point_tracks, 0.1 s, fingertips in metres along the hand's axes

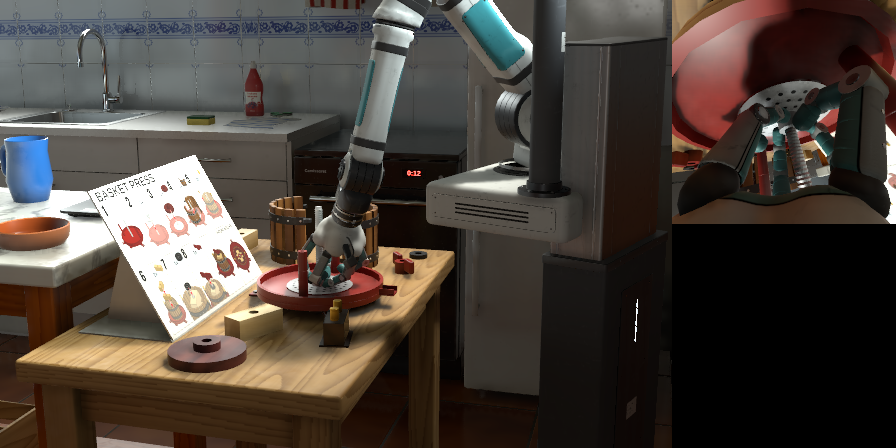R -20 114 1883, -27 82 50, -69 -53 50, 24, tips 0 -1 142, 26 -8 108, 16 22 145, -24 21 147, -25 -9 108. Base. Camera 578, -2 -97 -23
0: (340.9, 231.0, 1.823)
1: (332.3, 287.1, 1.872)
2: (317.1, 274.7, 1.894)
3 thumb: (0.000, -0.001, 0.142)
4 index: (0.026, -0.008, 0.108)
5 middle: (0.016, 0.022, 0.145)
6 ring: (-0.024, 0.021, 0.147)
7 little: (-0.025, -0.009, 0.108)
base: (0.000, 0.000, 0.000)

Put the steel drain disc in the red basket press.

0: (341.1, 230.6, 1.822)
1: (332.2, 286.5, 1.872)
2: (317.4, 274.4, 1.893)
3 thumb: (0.000, 0.000, 0.142)
5 middle: (0.019, 0.028, 0.144)
6 ring: (-0.028, 0.028, 0.147)
7 little: (-0.026, -0.009, 0.108)
